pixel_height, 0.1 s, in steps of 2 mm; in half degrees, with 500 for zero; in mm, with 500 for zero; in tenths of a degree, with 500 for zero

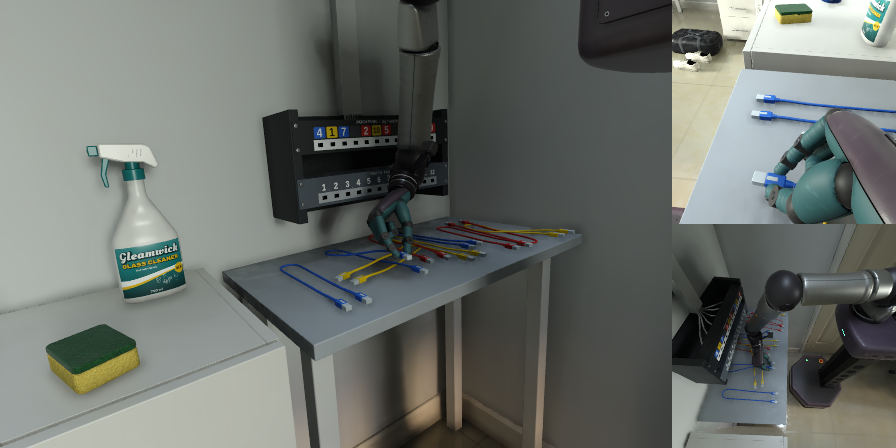R 110 197 662, 19 84 -51, -94 1 -35, 1, tips 16 35 124, 16 59 126, 7 45 63, -10 43 56, -22 42 51. Base. Camera 1031, -2 20 98, 100 8 0

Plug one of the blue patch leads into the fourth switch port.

R398233432492523498499t501513496i502486496m500500500r500500500l501499500 B500500500
